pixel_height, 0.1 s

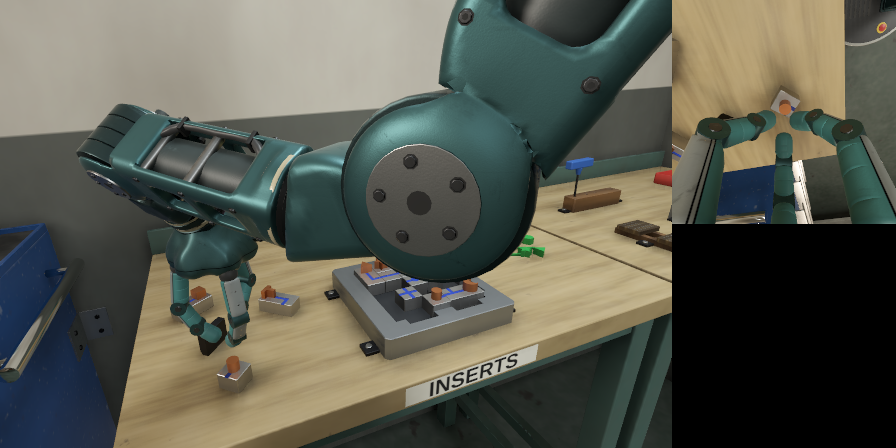R -148 281 390, 1 100 0, -37 0 -93, 16, tips 0 -18 152, 14 8 152, -14 8 152. Base. Camera 366, -2 36 93, 100 5 0

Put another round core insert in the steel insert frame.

R224328084500499501503t500500500i502501500m498501500 B500500500
